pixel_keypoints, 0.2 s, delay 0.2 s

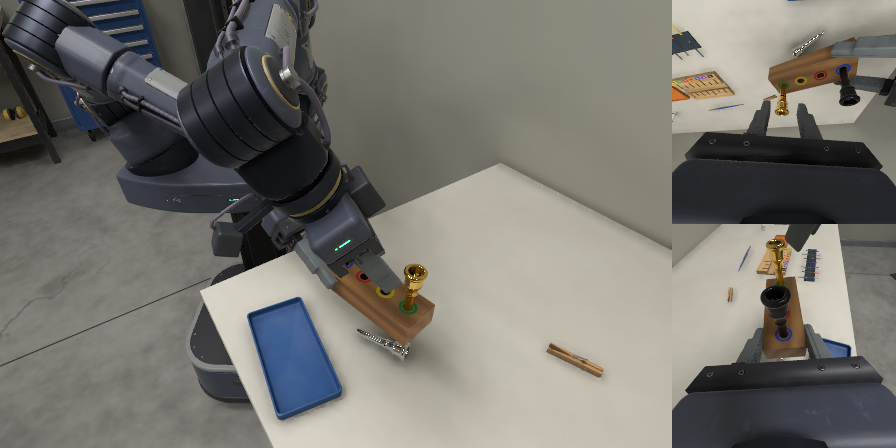R 13 59 566, 61 77 -20, -72 43 -54, 56. L 47 44 443, 52 57 63, -25 -60 76, 38. Camera 544, -5 -78 -62

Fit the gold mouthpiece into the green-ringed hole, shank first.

R431483567485571535446598565 L449408430
